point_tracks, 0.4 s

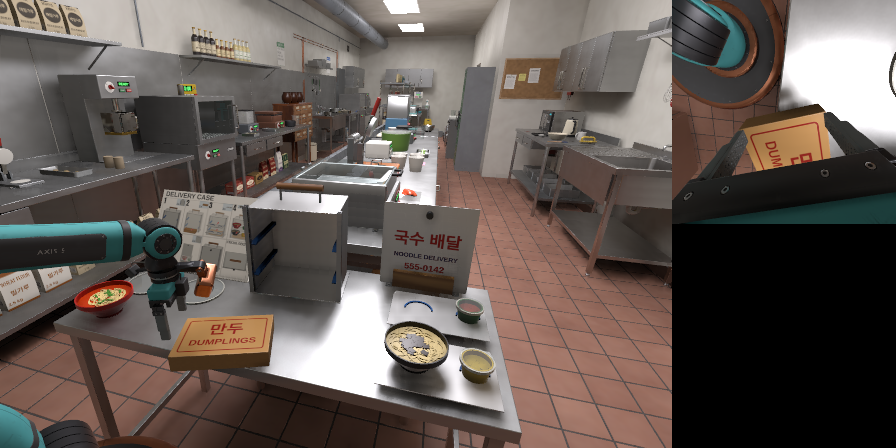R -408 242 866, 0 93 36, -8 -36 93, 106. Base. Camera 634, 1 -93 -36
0: (164.8, 277.1, 0.823)
1: (163.9, 335.3, 0.808)
2: (181.7, 304.2, 0.925)
base: (0.000, 0.000, 0.000)

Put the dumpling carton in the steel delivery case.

0: (161.0, 280.5, 0.826)
1: (159.5, 338.5, 0.811)
2: (177.9, 307.0, 0.928)
